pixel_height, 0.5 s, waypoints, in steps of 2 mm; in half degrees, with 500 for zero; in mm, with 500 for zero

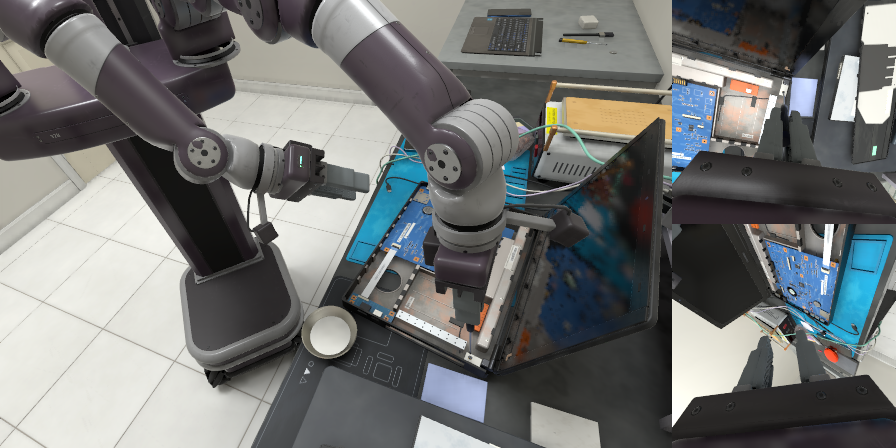R -8 356 407, 85 49 20, -53 73 43, 31. L 127 405 218, 14 98 -17, -46 -9 -88, 11. Camera 1291, -7 73 68, 99 10 0

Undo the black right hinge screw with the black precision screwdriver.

R353186468 L468309440500500500489
